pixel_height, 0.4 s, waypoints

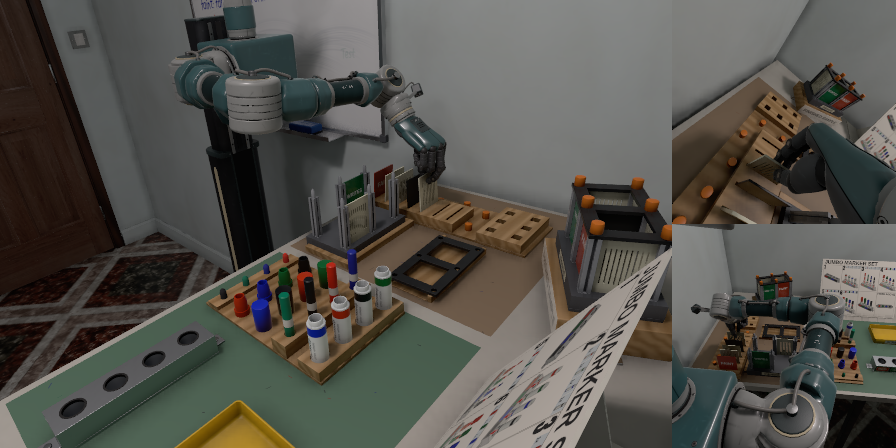R 180 388 948, 1 100 0, 73 -1 -68, 0, tips 15 38 125, 24 53 126, 6 54 125, -10 40 66, -21 39 60. Base. Camera 490, -4 46 89, 100 8 0

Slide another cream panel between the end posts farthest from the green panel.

R428142179500499500499t501510496i498495498m500497498r500500495l501501495
